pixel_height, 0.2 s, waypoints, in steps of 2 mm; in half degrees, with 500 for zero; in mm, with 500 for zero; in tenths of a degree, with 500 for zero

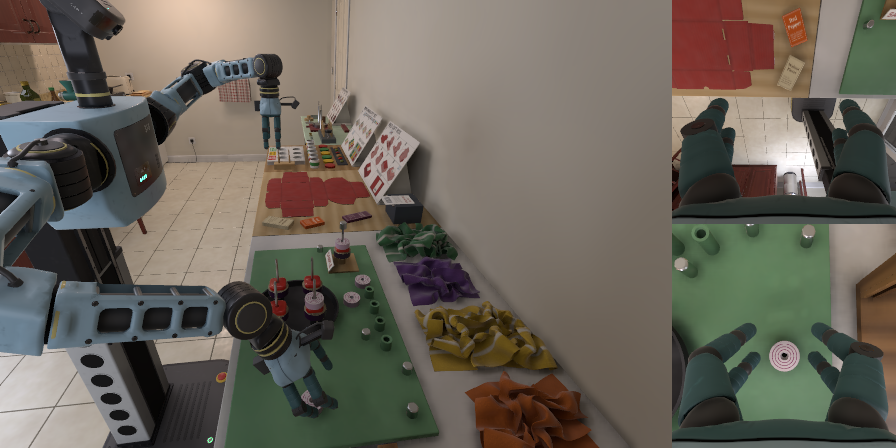R -16 521 357, 50 87 6, 13 0 -99, 56, tips 19 -36 131, 19 36 131, -19 36 131, -19 -36 131. L -204 274 1073, 0 100 0, 14 0 -99, 112, tips 19 66 131, 19 -66 131, -19 -66 131, -19 66 131. Base. Camera 1444, 1 48 88, 100 -2 0

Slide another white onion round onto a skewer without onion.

R319389457500500500492t500506500i500494500m500494500r500506500 L272139585500500500500 B500500500
